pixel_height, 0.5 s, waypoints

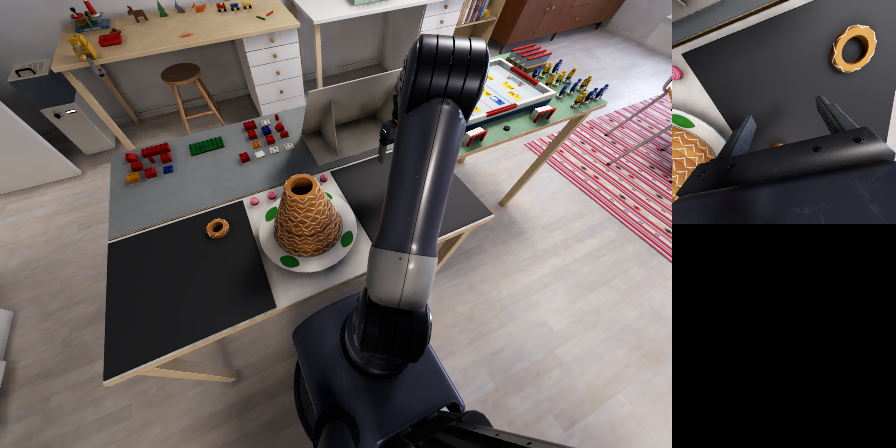R 186 569 627, 0 100 -1, 91 1 40, 89. Base. Camera 694, 0 84 54, 100 0 0

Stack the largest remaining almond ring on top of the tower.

R419153046501500500500 B500500500
